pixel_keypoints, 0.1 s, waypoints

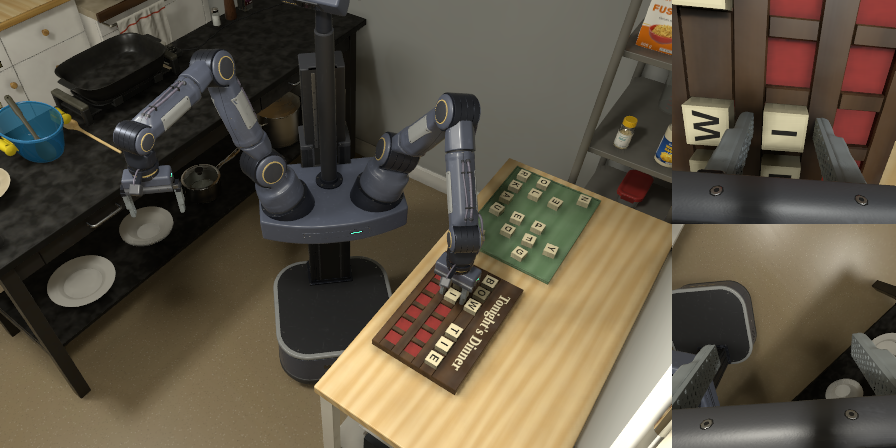R -447 -38 1491, 2 69 72, -99 10 -7, 110. L 317 191 1613, 1 69 72, -80 -43 43, 50. Base. Camera 1338, -2 -69 -72

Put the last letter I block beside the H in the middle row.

R310422500348472500296480500 L620561500603593501627613499 B500500500
